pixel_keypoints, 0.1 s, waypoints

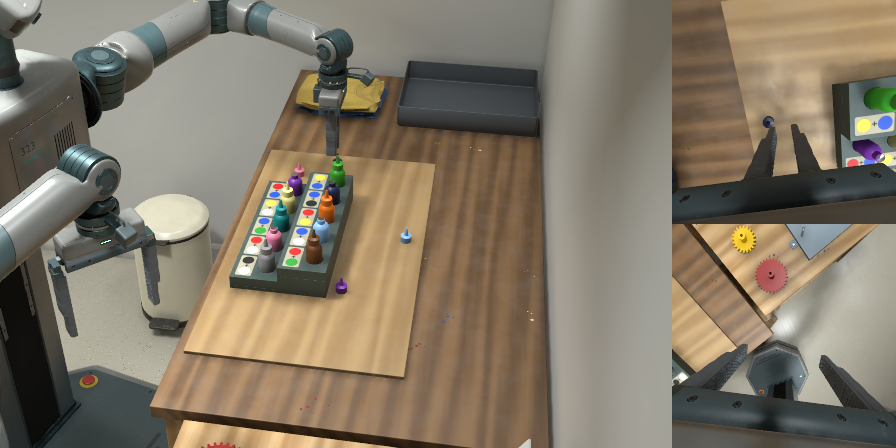R -355 139 1474, 0 82 57, -83 32 -46, 128. L -8 -186 2232, -1 82 57, -16 56 -81, 26. Base. Camera 1211, 0 -82 -57

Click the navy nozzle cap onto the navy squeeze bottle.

R268538500 L500315514499388514502374514 B500500500
